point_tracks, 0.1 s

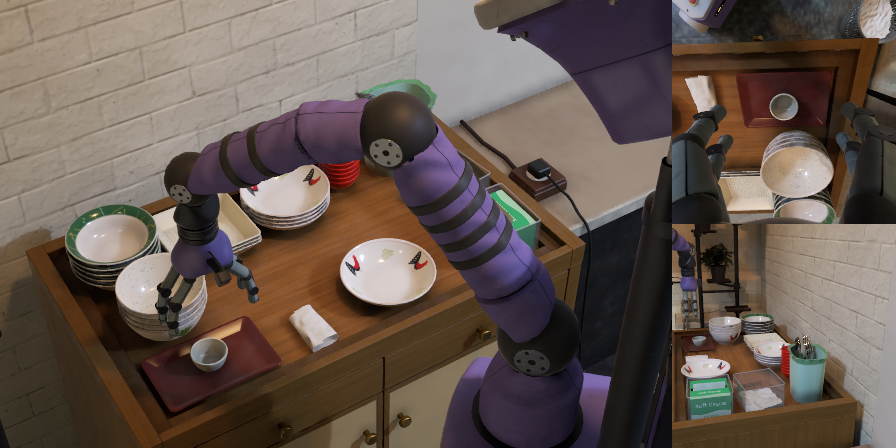R -198 126 1737, 2 75 66, -86 35 -38, 120, tips 19 -68 147, 18 68 147, -18 68 147, -18 -68 147. Camera 2065, -2 -75 -66
0: (199.7, 246.9, 1.658)
1: (247.4, 287.2, 1.764)
2: (166.2, 321.5, 1.711)
3: (0.019, -0.068, 0.147)
4: (0.018, 0.068, 0.147)
5: (-0.018, 0.068, 0.147)
6: (-0.018, -0.068, 0.147)

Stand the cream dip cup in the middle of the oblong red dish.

0: (200.9, 247.2, 1.658)
1: (248.6, 287.5, 1.764)
2: (167.3, 321.6, 1.711)
3: (0.018, -0.068, 0.147)
4: (0.018, 0.067, 0.147)
5: (-0.018, 0.067, 0.147)
6: (-0.018, -0.067, 0.147)
